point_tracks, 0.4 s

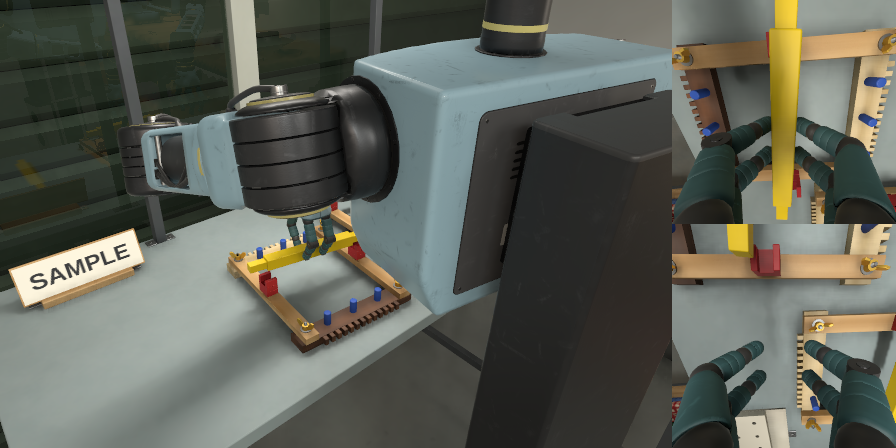R 121 -35 1121, -1 86 50, -59 -41 69, 41, tips 18 -28 131, 19 29 131, -19 28 131, -19 -28 131. L -51 47 990, -1 87 49, -52 -42 74, 17, tips 18 16 129, 19 -17 130, -19 -17 130, -19 16 130. Base. Camera 641, 1 -86 -50
0: (392.4, 157.9, 1.060)
1: (397.7, 212.7, 1.100)
2: (379.8, 202.1, 1.142)
3: (0.018, -0.028, 0.131)
4: (0.019, 0.029, 0.131)
5: (-0.019, 0.028, 0.131)
6: (-0.019, -0.028, 0.131)
10: (308.5, 192.1, 0.931)
11: (305.0, 242.1, 1.004)
12: (314.0, 250.6, 0.976)
13: (0.018, 0.016, 0.129)
14: (0.019, -0.017, 0.130)
15: (-0.019, -0.017, 0.130)
16: (-0.019, 0.016, 0.130)
base: (0.000, 0.000, 0.000)

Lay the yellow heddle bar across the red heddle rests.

0: (392.3, 157.9, 1.059)
1: (397.6, 212.7, 1.099)
2: (379.7, 202.1, 1.141)
5: (-0.019, 0.027, 0.131)
10: (314.3, 194.0, 0.944)
11: (311.9, 244.5, 1.012)
12: (318.0, 249.4, 0.997)
13: (0.018, -0.010, 0.115)
14: (0.019, 0.023, 0.103)
15: (-0.019, 0.023, 0.103)
16: (-0.019, -0.023, 0.103)
